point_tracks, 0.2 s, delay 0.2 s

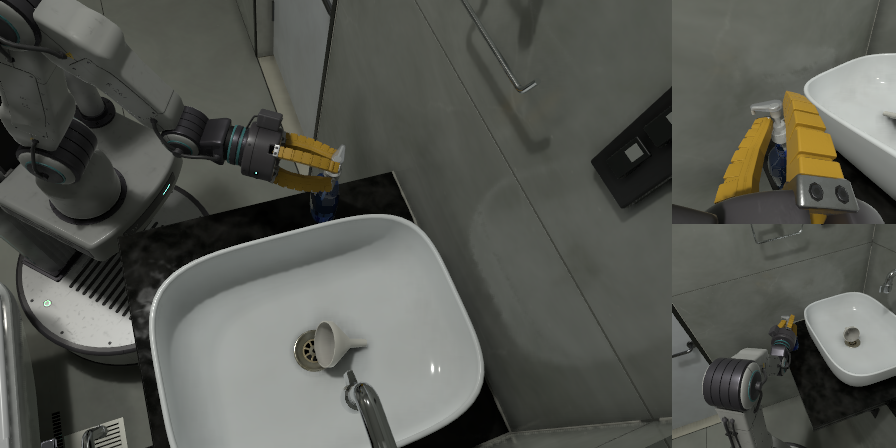R -2 -88 774, 97 24 11, -14 84 -53, 29. Camera 1611, 13 -44 -89
0: (262.1, 150.9, 0.760)
1: (336.2, 158.2, 0.786)
2: (331.9, 181.2, 0.761)

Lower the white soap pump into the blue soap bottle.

0: (265.0, 152.6, 0.764)
1: (336.9, 163.9, 0.798)
2: (333.3, 184.4, 0.775)
